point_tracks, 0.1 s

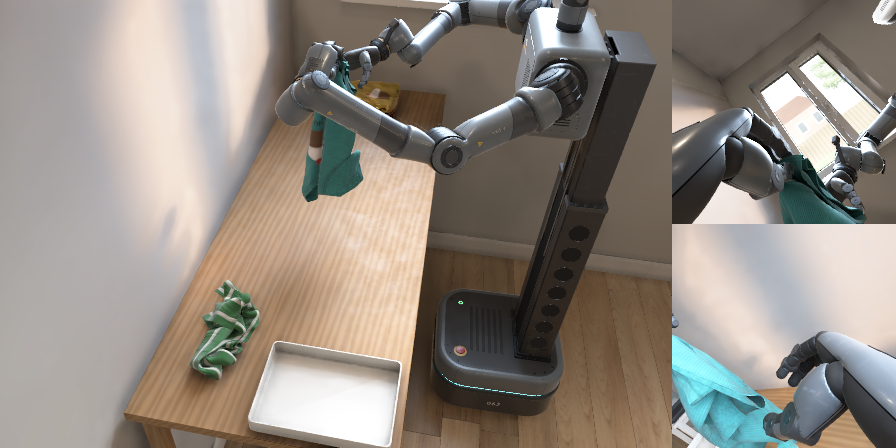R 37 -382 1634, -17 90 -40, -98 -12 14, 44, tips 17 17 123, 26 76 125, 6 77 124, -15 77 121. L 0 -381 1437, 26 -17 95, -17 96 22, 0, tips 18 -47 120, 25 -62 125, 6 -58 124, -13 -53 121. Base. Camera 1208, 1 -75 -66
0: (355.6, 47.4, 1.683)
1: (360.3, 83.1, 1.630)
2: (337.2, 80.9, 1.639)
3: (0.017, 0.017, 0.123)
4: (0.026, 0.076, 0.125)
5: (0.006, 0.077, 0.124)
6: (-0.015, 0.077, 0.121)
10: (320.5, 58.8, 1.323)
11: (334.3, 67.5, 1.439)
12: (335.7, 58.9, 1.435)
13: (0.018, -0.047, 0.120)
14: (0.025, -0.062, 0.125)
15: (0.006, -0.058, 0.124)
16: (-0.013, -0.053, 0.121)
base: (0.000, 0.000, 0.000)

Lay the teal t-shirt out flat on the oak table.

0: (354.2, 51.2, 1.674)
1: (358.9, 87.2, 1.621)
2: (335.6, 85.0, 1.630)
3: (0.017, 0.016, 0.123)
10: (320.5, 58.8, 1.323)
11: (334.2, 67.5, 1.439)
12: (335.6, 59.0, 1.434)
13: (0.021, -0.071, 0.107)
14: (0.023, -0.038, 0.115)
15: (0.006, -0.049, 0.120)
